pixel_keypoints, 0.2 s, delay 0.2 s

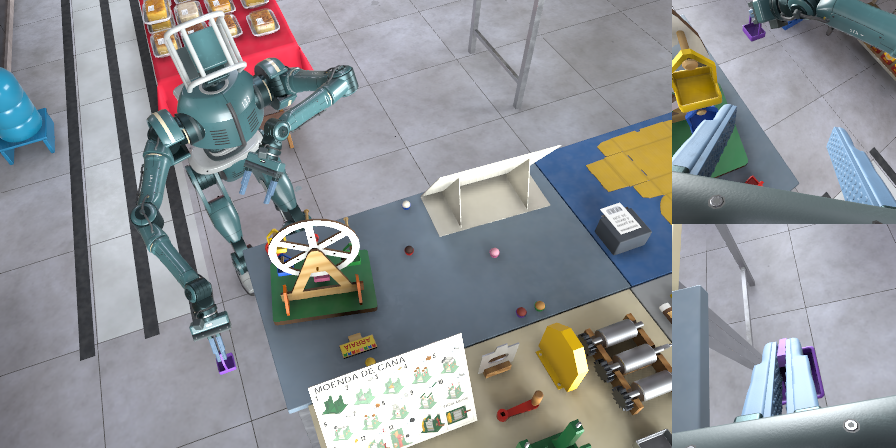R -337 388 1660, 29 95 14, -94 31 -14, 5. L -246 -87 1713, -33 94 12, -90 -35 28, 76. Base. Camera 1631, -9 -60 -79

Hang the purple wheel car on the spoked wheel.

R372639500388694500382697500 L431400500 B499505492
